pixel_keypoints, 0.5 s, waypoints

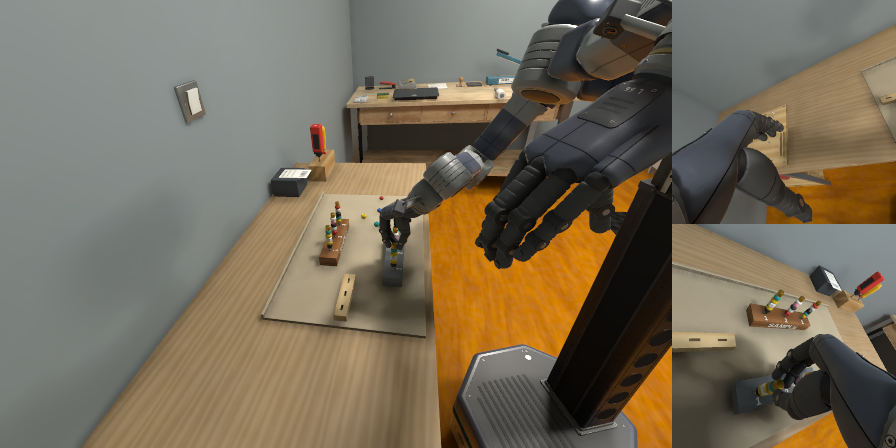R 144 46 787, 9 84 54, -62 -38 69, 8, tips 13 34 124, 25 58 126, 6 56 125, -10 42 56, -22 41 51. L 204 7 316, 8 83 55, 98 -15 8, 96, tips 15 12 123, 21 -106 124, 4 -106 125, -13 -107 122, -28 -104 102. Base. Camera 1402, -8 -83 -55

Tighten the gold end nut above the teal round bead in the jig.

R558462501564531497551522504t502496500i499506499m501508501r500498506l501498505 L747320499761496499651524499 B500500500
